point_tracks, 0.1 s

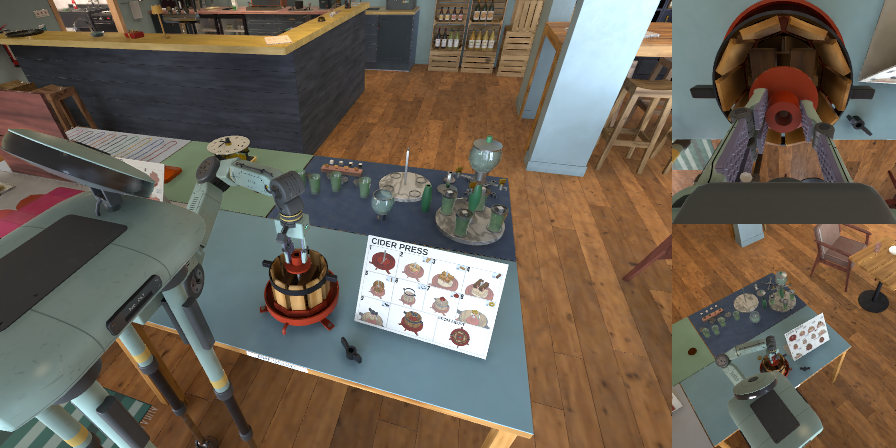R -118 96 1072, 4 79 62, 95 16 -27, 34. Base. Camera 952, -4 -79 -62
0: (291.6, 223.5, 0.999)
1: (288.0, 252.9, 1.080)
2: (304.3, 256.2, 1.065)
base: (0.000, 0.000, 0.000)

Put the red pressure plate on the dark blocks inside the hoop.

0: (292.7, 231.1, 1.016)
1: (294.1, 260.5, 1.093)
2: (300.1, 261.8, 1.087)
